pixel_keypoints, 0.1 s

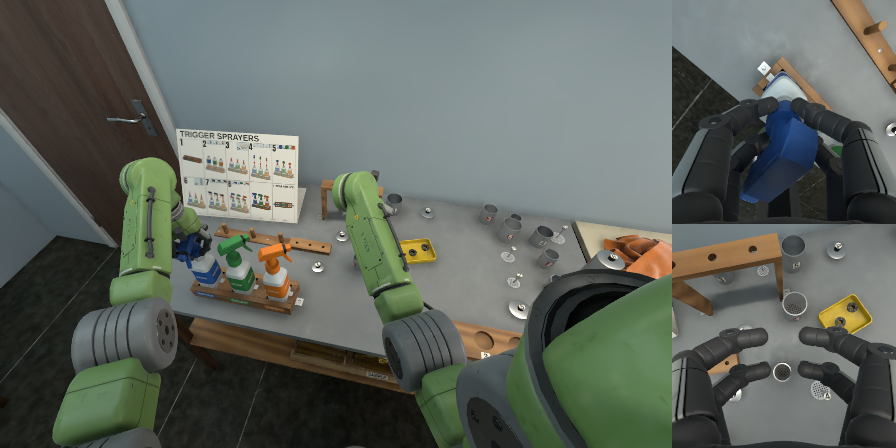R 95 -24 856, 22 16 96, 92 28 -26, 25, tips 18 -21 131, 18 21 131, -18 21 131, -18 -21 131. L -366 64 791, -3 59 81, 85 -40 33, 11, tips 18 13 145, 18 -13 146, -18 -13 146, -18 14 146. Base. Head -22 48. Camera 822, 0 -67 -74

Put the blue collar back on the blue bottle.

R527472500524482501541490499t500500500i500500500m500500500r500500500 L341497504363535502355541507t499489495i506519491m506516493r506481491 B500500500
